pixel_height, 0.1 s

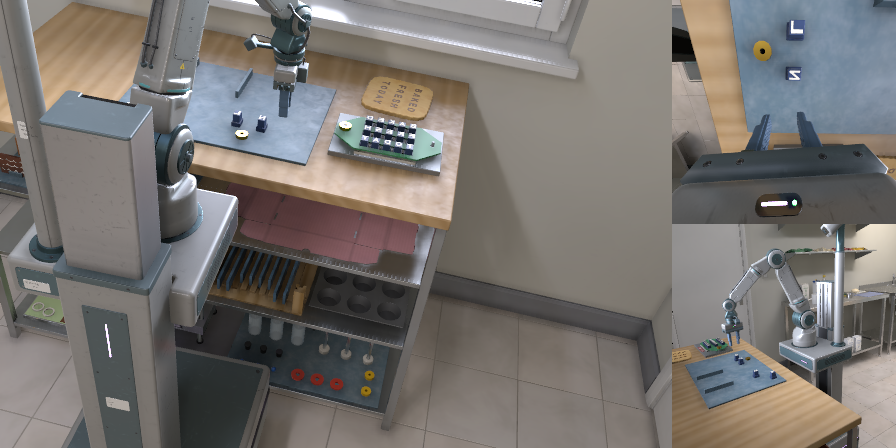R -20 877 1422, 0 100 0, 10 0 100, 37. Base. Camera 971, 7 65 76, 99 -11 0

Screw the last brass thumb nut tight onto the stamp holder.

R270107090500480501500 B500500500
